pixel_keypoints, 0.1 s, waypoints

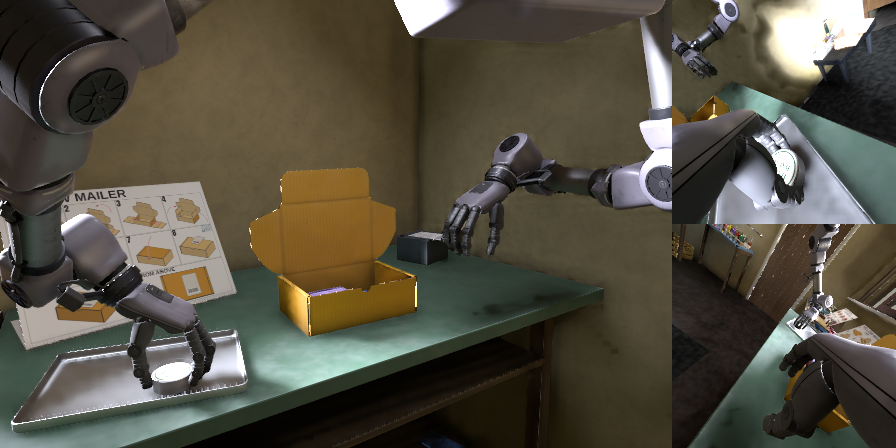R 278 49 865, -9 99 10, -85 -3 -52, 62, tips 15 8 124, 24 85 125, 5 85 125, -14 85 121, -36 86 110. L -235 219 634, 3 98 17, -98 6 -18, 50, tips 15 -13 125, 23 -76 126, 5 -80 126, -13 -74 121, -33 -73 110. Base. Camera 1109, -3 -99 -17

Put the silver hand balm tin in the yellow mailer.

R648445500654535503624536499t500500500i500500500m500500500r500500500l500500500 L327565490313689491355683488t501489499i500505500m500506499r501501500l500500500 B500500500
